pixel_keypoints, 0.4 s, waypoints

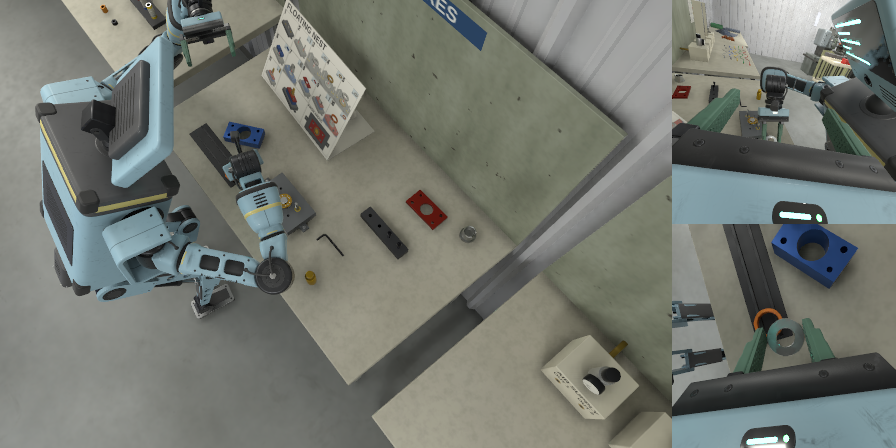R -296 -184 1489, -25 -12 96, 85 -50 16, 48. L -340 -457 1302, 27 92 -29, -96 26 -9, 110. Base. Camera 1390, -4 -36 -93

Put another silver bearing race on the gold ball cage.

R436443468425445472442434470 L367196500351257500398240500
